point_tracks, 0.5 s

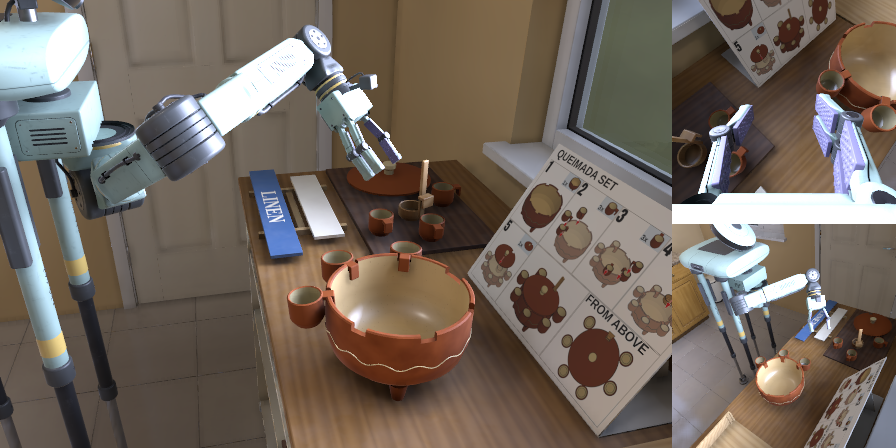R 84 -116 1068, 57 82 0, -55 38 -74, 70. Base. Camera 629, 1 -88 -47
0: (343.9, 106.0, 1.069)
1: (392.7, 152.8, 1.102)
2: (368.4, 167.3, 1.035)
base: (0.000, 0.000, 0.000)

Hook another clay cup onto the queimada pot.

0: (369.1, 88.6, 1.152)
1: (414.1, 129.3, 1.197)
2: (399.5, 142.8, 1.125)
